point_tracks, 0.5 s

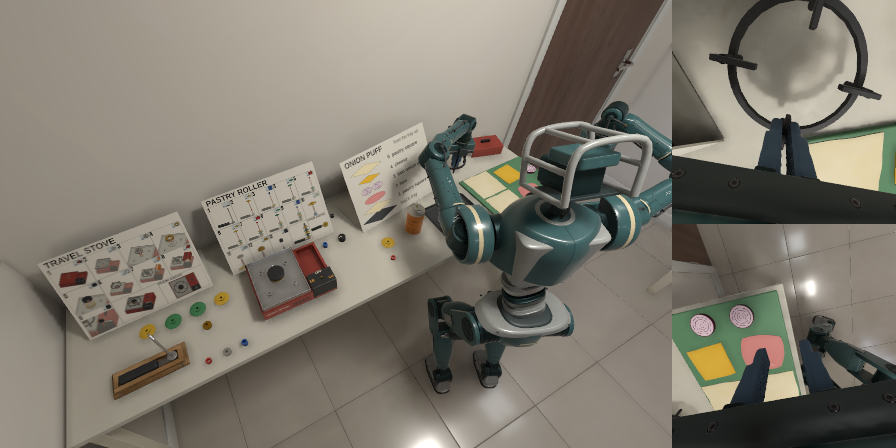R 941 -237 1323, 4 65 76, 47 66 -59, 35. L 527 -266 1543, 5 64 77, 100 -7 0, 7. Base. Camera 1101, -5 -65 -76
0: (599.7, 134.0, 1.232)
1: (576.5, 156.7, 1.339)
2: (589.3, 164.7, 1.307)
10: (460.2, 140.5, 1.450)
11: (457.1, 162.6, 1.543)
12: (451.0, 163.0, 1.543)
base: (0.000, 0.000, 0.000)

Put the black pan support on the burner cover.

0: (599.9, 134.1, 1.231)
1: (576.6, 156.7, 1.339)
2: (589.4, 164.7, 1.306)
10: (471.2, 136.0, 1.318)
11: (466.2, 160.4, 1.410)
12: (461.3, 160.7, 1.410)
